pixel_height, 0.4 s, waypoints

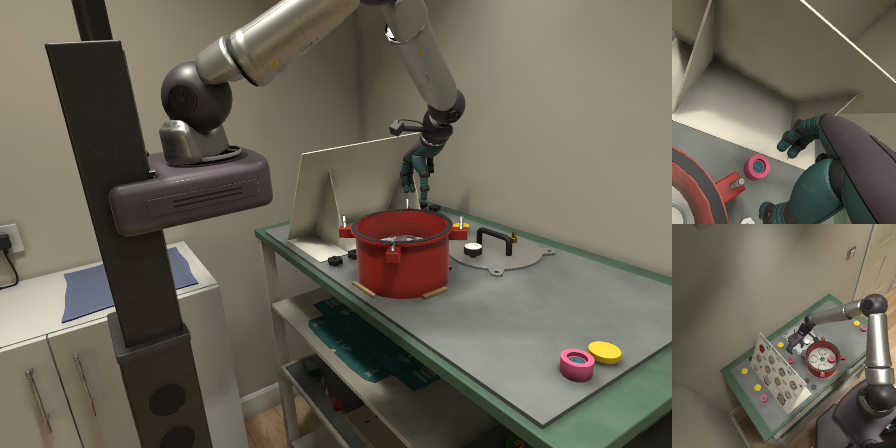R 171 310 1083, 0 100 -1, -30 0 95, 58, tips 15 10 125, 24 83 125, 7 84 125, -10 40 66, -22 39 59. Base. Camera 471, -3 33 94, 100 8 0

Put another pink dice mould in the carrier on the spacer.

R411218071500529499501t500500500i500500500m500500500r500500500l501500500 B500500500
